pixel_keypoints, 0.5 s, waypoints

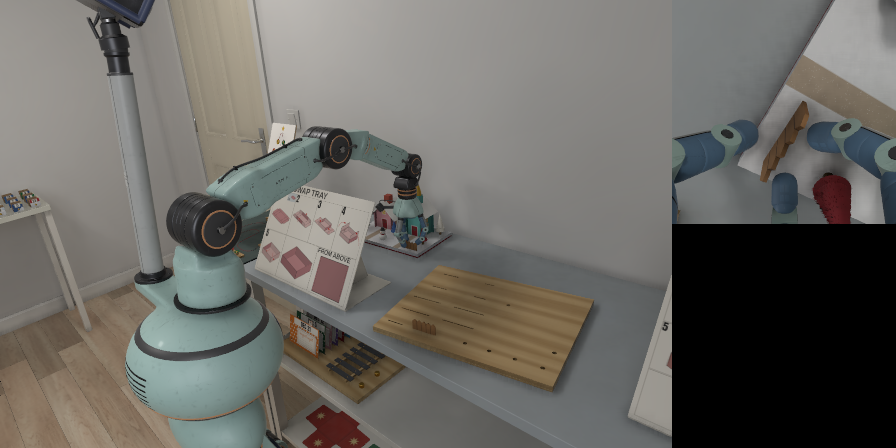R 237 54 1548, 9 93 36, 70 -32 64, 36, tips 0 -27 146, 21 13 146, -22 13 146. Base. Camera 701, -10 -92 -38

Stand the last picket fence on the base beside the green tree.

R575465454570526453583515458t500499500i502501500m498500500 B500500500
